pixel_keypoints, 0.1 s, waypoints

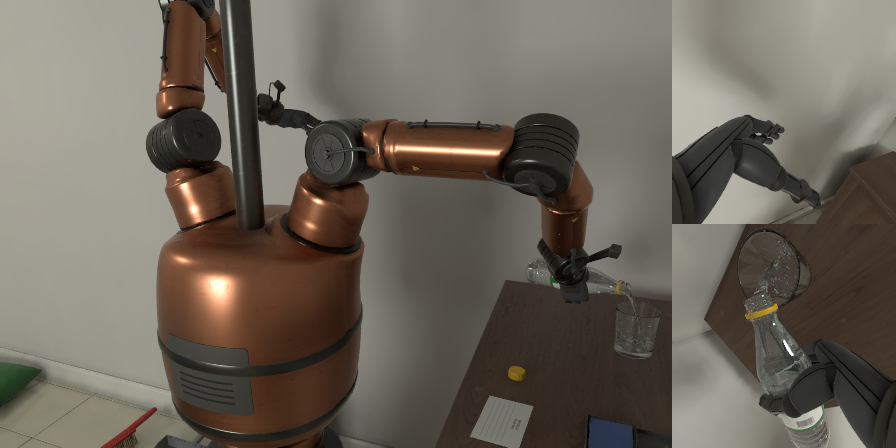R 527 113 1261, 48 -22 85, 9 97 21, 41, tips 13 12 104, 17 65 105, 3 66 107, -10 70 102. L -40 -235 1537, 77 62 -16, -40 27 -88, 81, tips 13 10 103, 18 -89 104, 3 -89 105, -11 -90 102. Camera 617, -3 -95 -30

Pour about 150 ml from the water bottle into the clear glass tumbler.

R737603499744560500745592499t503527494i500489498m501479495r500497500 L449324500
